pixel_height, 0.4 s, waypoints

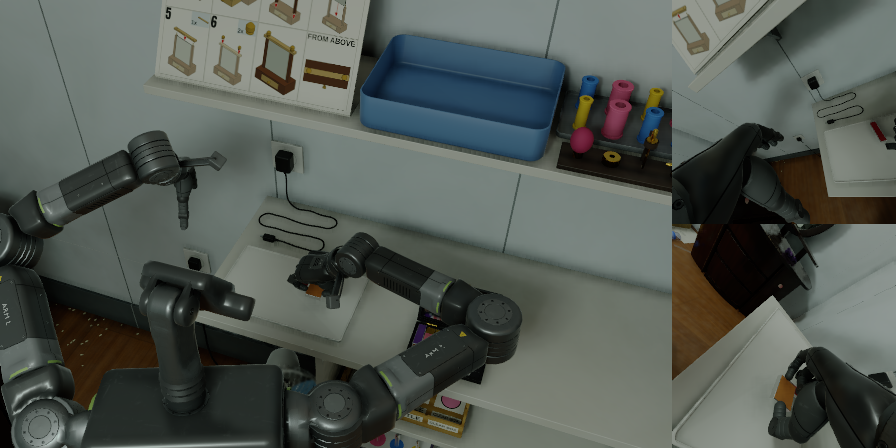R -54 1208 1056, 6 97 24, -94 -3 35, 20, tips 17 22 107, 17 70 108, 6 45 62, -10 43 56, -22 42 51. L -297 932 1047, 0 100 0, 4 0 -100, 96, tips 15 12 123, 21 -106 124, 4 -106 125, -13 -107 122, -28 -104 102. Camera 1255, 0 69 73, 100 1 0

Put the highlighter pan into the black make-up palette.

R381313048499500501485t500505498i501493498m500500500r500500500l501499500 L187202323500500500500
